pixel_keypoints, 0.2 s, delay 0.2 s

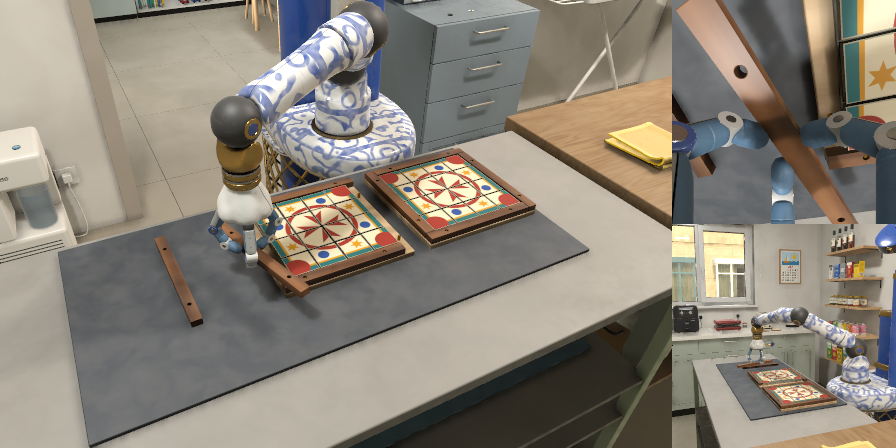R -149 52 940, -2 80 60, 96 18 -20, 26, tips 0 -21 132, 19 11 133, -17 9 131. Base. Camera 680, 1 -79 -61

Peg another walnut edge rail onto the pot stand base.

R468418568461499563477504564t500501499i496498498m504500499 B500500500
